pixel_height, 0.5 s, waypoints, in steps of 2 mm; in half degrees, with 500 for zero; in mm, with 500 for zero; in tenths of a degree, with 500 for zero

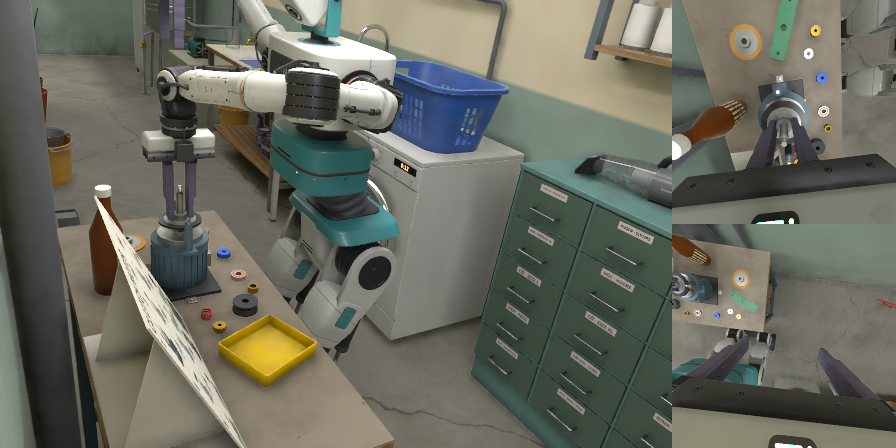R -390 227 1462, 0 100 0, -48 0 88, 128. L -264 498 1038, 0 100 0, 87 0 49, 27. Base. Camera 1432, 5 43 90, 99 -11 0

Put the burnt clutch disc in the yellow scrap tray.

R170037603 L181162522500500500473
